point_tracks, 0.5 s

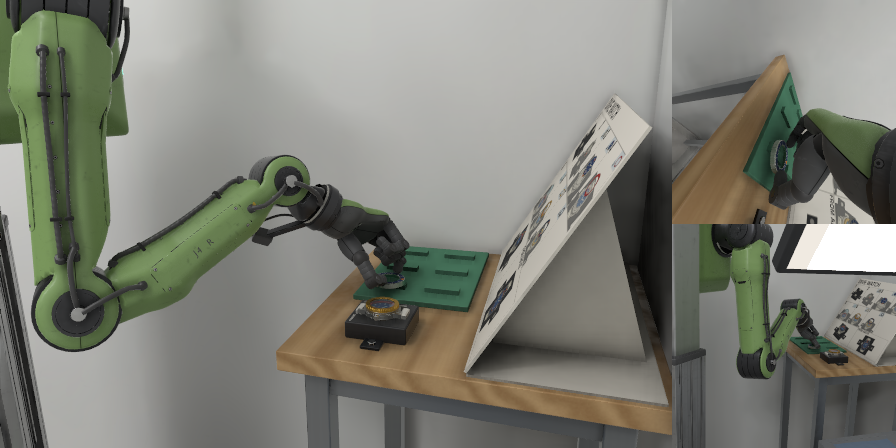R 85 80 856, 60 79 -13, 50 -25 83, 24, tips 16 19 107, 17 73 107, 6 43 72, -10 40 64. Base. Camera 331, -3 -96 -27
0: (344.0, 212.9, 0.872)
1: (388.1, 284.3, 0.838)
2: (401.0, 274.2, 0.875)
3: (0.016, 0.019, 0.107)
4: (0.017, 0.073, 0.107)
5: (0.006, 0.043, 0.072)
6: (-0.010, 0.040, 0.064)
base: (0.000, 0.000, 0.000)

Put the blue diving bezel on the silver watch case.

0: (343.6, 200.8, 0.867)
1: (390.2, 270.4, 0.839)
2: (398.9, 264.1, 0.863)
3: (0.017, 0.025, 0.105)
4: (0.018, 0.067, 0.105)
5: (0.006, 0.043, 0.067)
6: (-0.010, 0.041, 0.058)
